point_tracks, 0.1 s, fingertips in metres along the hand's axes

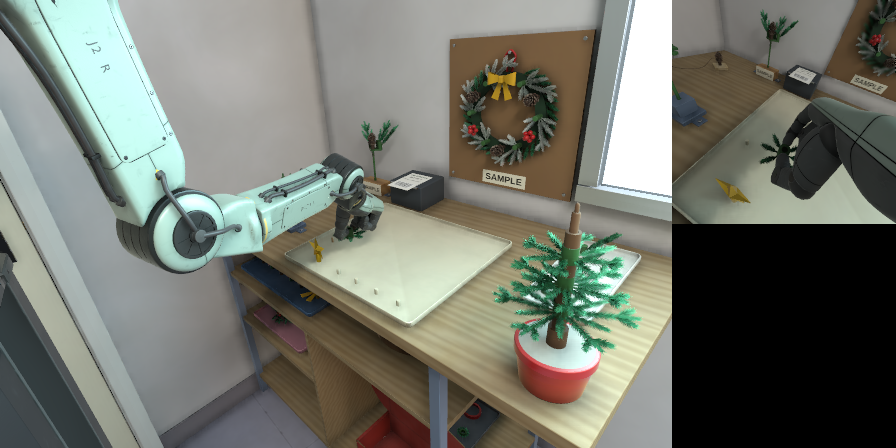R 34 22 987, -17 75 64, 64 -41 64, 6, tips 22 37 128, 24 72 131, 8 53 78, -13 51 69. Camera 521, -12 -89 -44
0: (359.1, 193.1, 0.910)
1: (345.6, 234.5, 0.979)
2: (352.3, 229.9, 0.996)
3 thumb: (0.022, 0.037, 0.128)
4 index: (0.024, 0.072, 0.131)
5 middle: (0.008, 0.053, 0.078)
6 ring: (-0.013, 0.051, 0.069)

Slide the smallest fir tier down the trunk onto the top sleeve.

0: (373.6, 184.2, 0.861)
1: (361.1, 226.3, 0.938)
2: (367.4, 223.1, 0.948)
3 thumb: (0.022, 0.040, 0.127)
4 index: (0.025, 0.068, 0.129)
5 middle: (0.008, 0.053, 0.079)
6 ring: (-0.013, 0.050, 0.070)
